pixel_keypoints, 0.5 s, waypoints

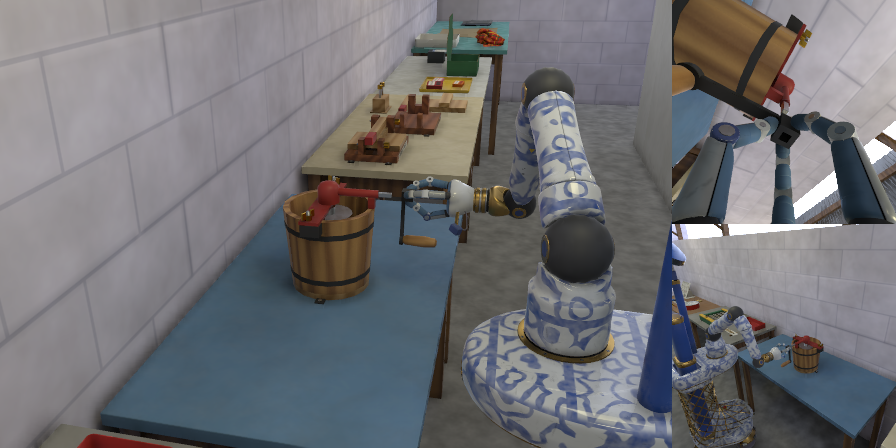R 178 -67 1564, -97 -7 24, -3 -91 -40, 19, tips 0 -15 145, 17 8 145, -16 8 145. Base. Camera 814, -2 -92 -40

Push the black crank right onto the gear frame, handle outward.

R619462500568466499568448501t500522487i462486471m538486471 B500500500
